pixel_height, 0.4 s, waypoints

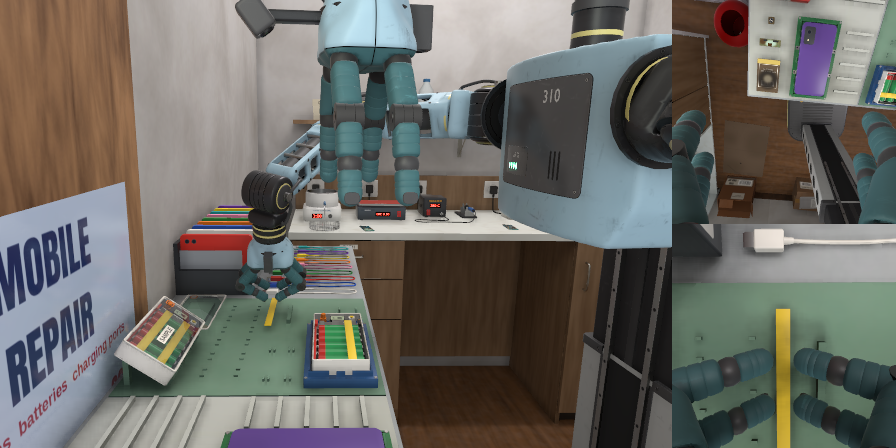R -117 324 876, -1 96 28, 100 0 3, 12, tips 19 -14 109, 19 14 109, -19 14 109, -19 -14 109. L 20 37 371, 0 100 0, -12 0 99, 112, tips 19 66 131, 19 -66 131, -19 -66 131, -19 66 131. Base. Camera 351, 0 20 98, 100 -1 0

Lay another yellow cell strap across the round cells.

R272298026500500500500t500500500i500500500m500500500r500500500 L361174314 B500500500
